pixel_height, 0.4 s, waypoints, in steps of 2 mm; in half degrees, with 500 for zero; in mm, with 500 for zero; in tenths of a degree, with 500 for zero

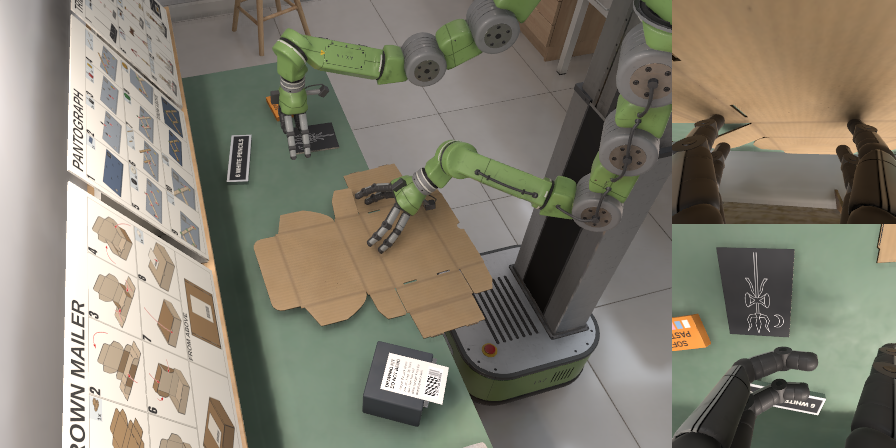R -130 1040 1215, -9 100 4, 26 6 -96, 66, tips 18 21 114, 18 103 129, -18 104 128, -18 17 119. L 67 1093 952, -73 67 -12, 17 1 -99, 126, tips 17 78 145, 18 -75 146, -18 -73 147, -18 73 147. Base. Camera 1919, -1 76 65, 100 1 0

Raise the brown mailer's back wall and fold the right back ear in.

R290131439500500500499t500500500i500501498m500501499r500500500 L356214409499503499495t502489503i500502501m500500500r500501501 B500500500
